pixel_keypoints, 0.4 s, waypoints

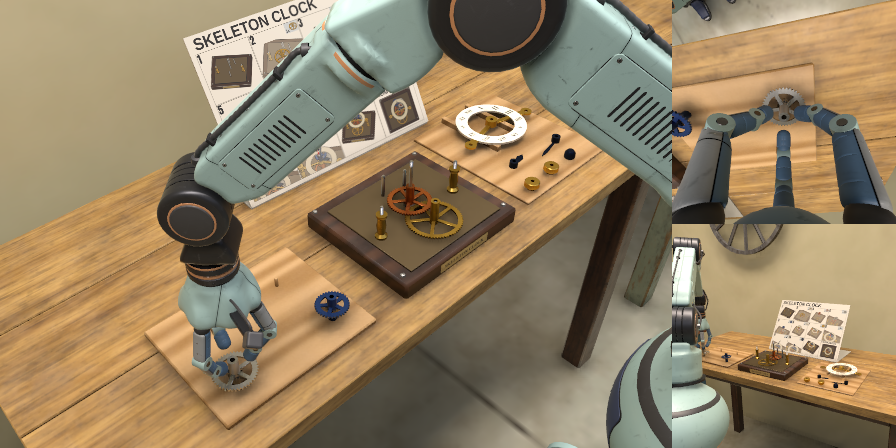R -133 163 865, 3 75 66, -100 4 -1, 29, tips 0 -23 147, 19 11 147, -20 11 147. Base. Camera 758, -3 -75 -66

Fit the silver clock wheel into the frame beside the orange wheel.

R384607514417700512376704512i500500500m500500500 B500500500
